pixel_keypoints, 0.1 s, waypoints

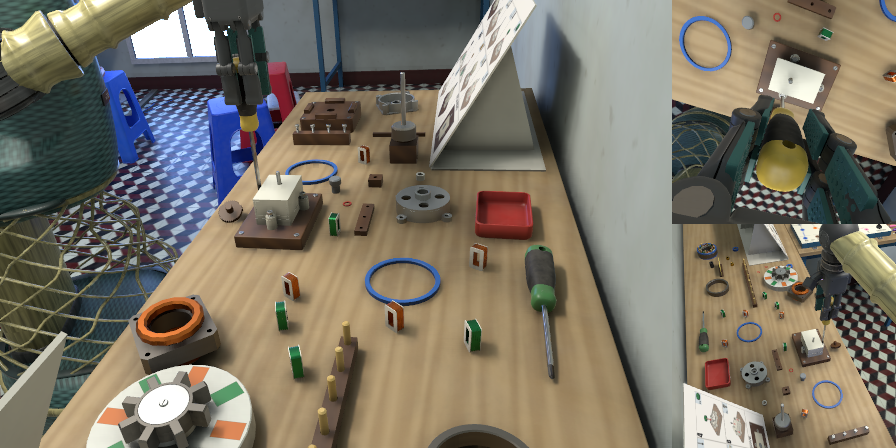R -121 -188 758, 8 86 51, -17 51 -84, 31. Camera 423, -8 -86 -51

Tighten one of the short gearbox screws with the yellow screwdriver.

R394149503402282494415291510
